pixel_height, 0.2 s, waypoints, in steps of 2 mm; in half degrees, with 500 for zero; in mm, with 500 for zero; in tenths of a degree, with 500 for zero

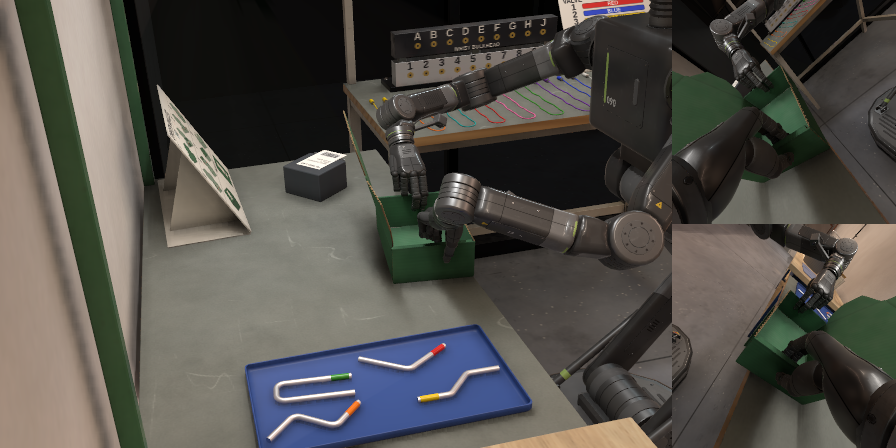R 138 744 1602, 2 99 -16, 13 -16 -98, 4, tips 15 43 123, 24 62 124, 6 62 124, -10 43 56, -22 42 51. L 173 739 1355, -4 99 14, 12 15 -98, 3, tips 15 -35 123, 24 -52 126, 5 -54 125, -10 -43 56, -22 -41 51. Base. Camera 1646, -3 44 90, 100 6 0

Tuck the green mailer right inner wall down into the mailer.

R415204451500500500496t502520491i498490496m500491496r499499500l500500500 L446255450500500498497t504473489i496515493m500512494r500500500l501501501 B500500500
